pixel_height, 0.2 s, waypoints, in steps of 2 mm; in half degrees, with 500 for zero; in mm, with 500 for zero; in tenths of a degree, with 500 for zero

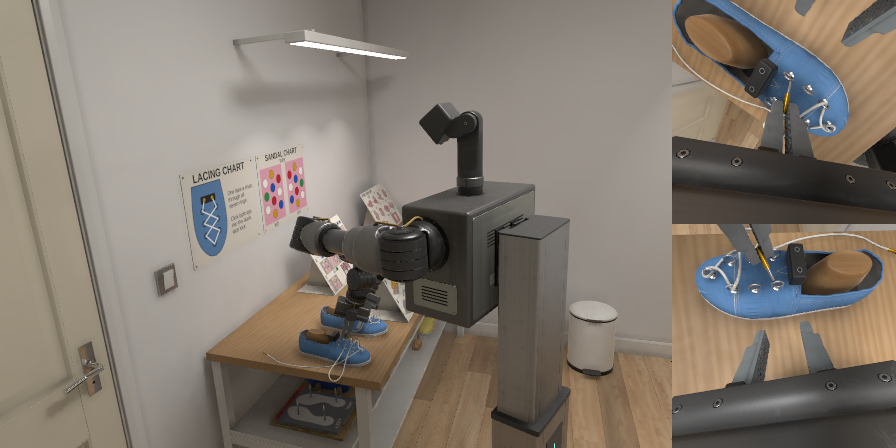R 4 764 1547, -46 80 -39, -87 -32 37, 36. L -24 756 1455, -30 95 9, 94 31 -11, 5. Base. Camera 852, -2 25 97, 100 7 0

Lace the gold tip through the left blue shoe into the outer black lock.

R352322043498499503500 L344333048496497503495 B500500500
